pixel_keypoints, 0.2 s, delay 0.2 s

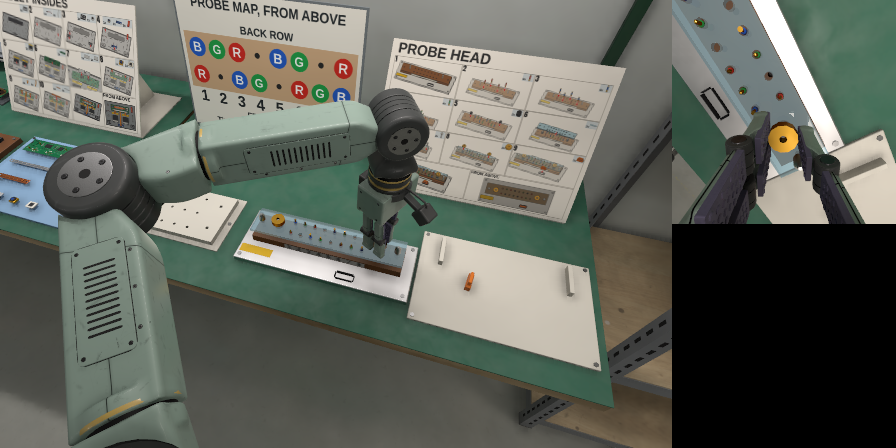R 80 26 682, 1 63 78, 72 -55 43, 23. Base. Camera 621, -1 -63 -77

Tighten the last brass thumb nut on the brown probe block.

R549451501532519517553521484 B500500500
